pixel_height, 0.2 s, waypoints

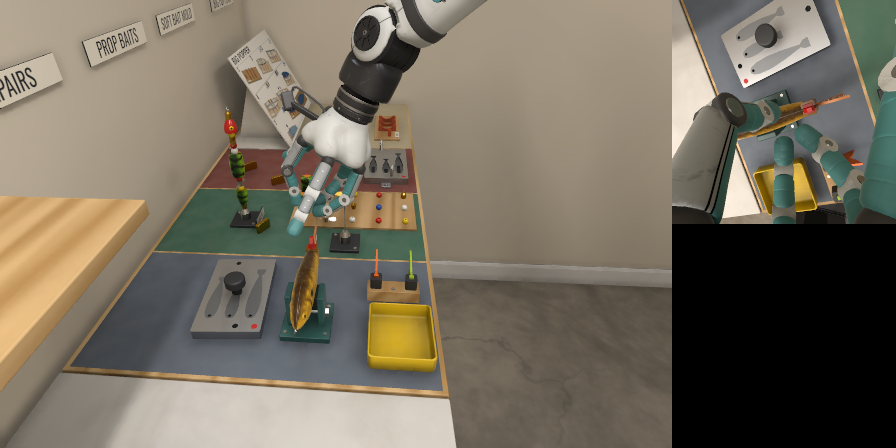R -50 337 555, -44 90 -6, 89 44 12, 20, tips 0 -18 147, 112 -36 130, 10 14 146, -11 14 146, -111 -36 131. Base. Camera 529, -1 56 83, 100 3 0

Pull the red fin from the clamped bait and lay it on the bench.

R308205181499506487501t500500500i502499498m500500500r500500500l498499498 B500500500
